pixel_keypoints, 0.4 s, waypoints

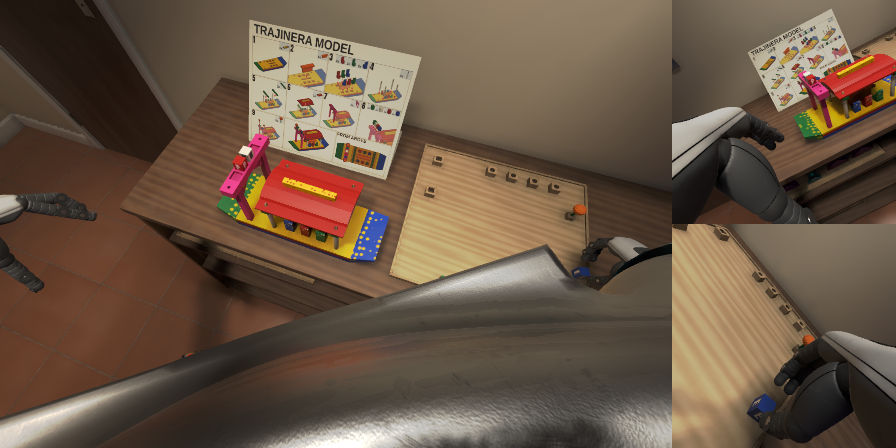R 558 95 649, 1 43 90, 12 -90 43, 32, tips 15 23 124, 21 70 125, 4 71 125. L -415 36 450, 29 50 82, -27 86 -43, 96, tips 15 12 123, 21 -106 124, 4 -106 125. Base. Head -17 63. Camera 680, 0 -45 -89

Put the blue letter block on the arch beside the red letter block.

R791541543747588534741550537t500500500m500499500 L131467500199588500251485500 B500500500 E501499
